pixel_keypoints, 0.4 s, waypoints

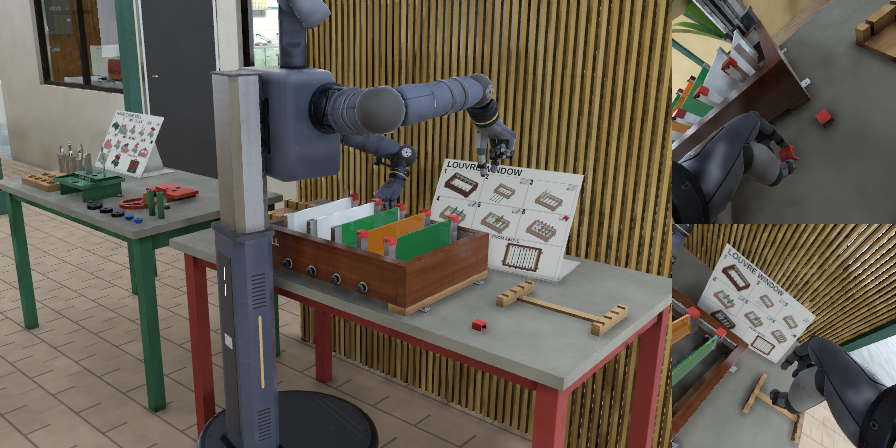R 365 -131 1680, 1 96 28, 64 -22 73, 20, tips 15 22 124, 15 71 125, 7 44 74, -10 41 65, -21 39 59. L 153 -14 2282, 1 96 29, 63 -24 74, 7, tips 15 -31 124, 15 -62 125, 7 -44 65, -10 -41 57, -22 -40 52. Base. Camera 683, -1 -96 -28

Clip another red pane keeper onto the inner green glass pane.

R653342500648419501654415498t500500500m500499499r500500500l500501500 L551422466551477465550479467t504466484i507533483m500499498r500500500l500500499 B500500500
